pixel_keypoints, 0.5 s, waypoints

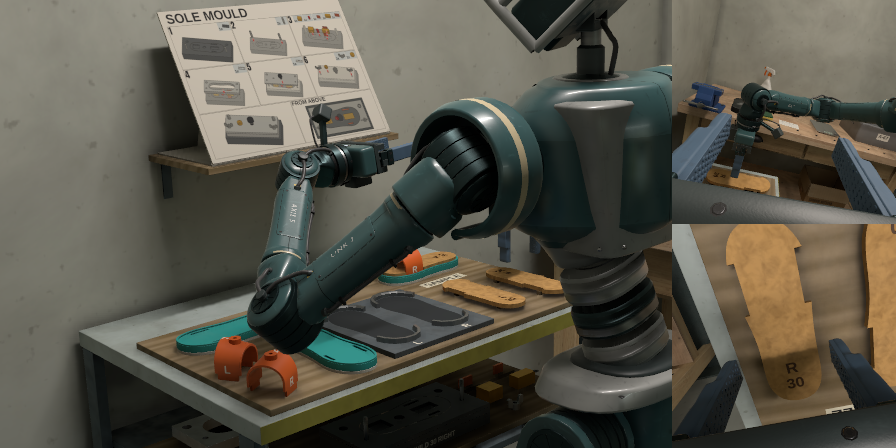R 357 53 2088, 4 97 24, -77 18 -61, 76. L 106 -130 1796, 80 -26 54, 58 10 -81, 88. Base. Camera 661, -4 -97 -25

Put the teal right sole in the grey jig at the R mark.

R682449500 L514453510582513510560457506
